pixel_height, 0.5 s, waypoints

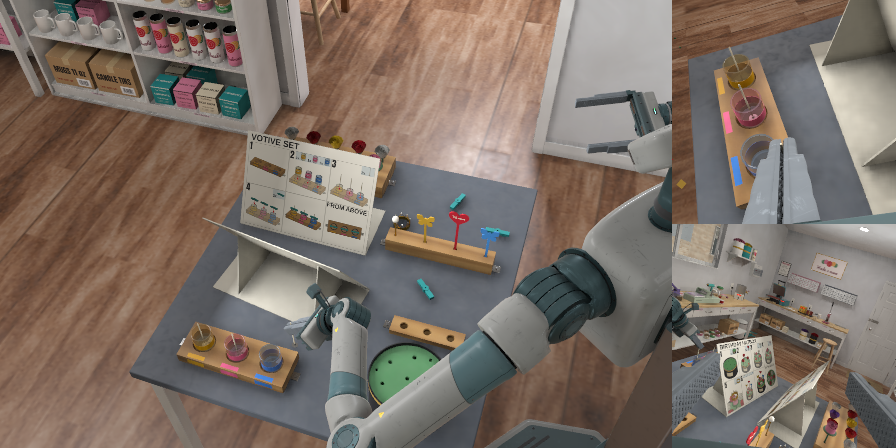R 529 1122 1282, -100 8 0, -1 -18 98, 128. L -201 1458 958, -60 71 37, 53 0 85, 1. Base. Camera 1634, -5 75 66, 100 6 0

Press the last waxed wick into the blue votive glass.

R585124513500500500500 L263334168500499499499 B500500500
